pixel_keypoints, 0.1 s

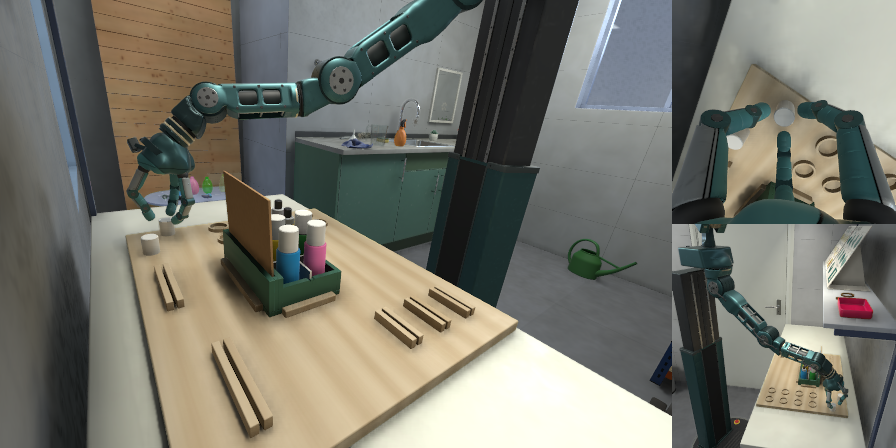R -353 -22 645, -21 92 33, 76 -5 64, 38, tips 0 -27 152, 24 14 152, -24 14 152. Base. Camera 1158, 8 -93 -35

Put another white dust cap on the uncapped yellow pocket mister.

R332405505313490502347488508t500500500i500500500m500500500
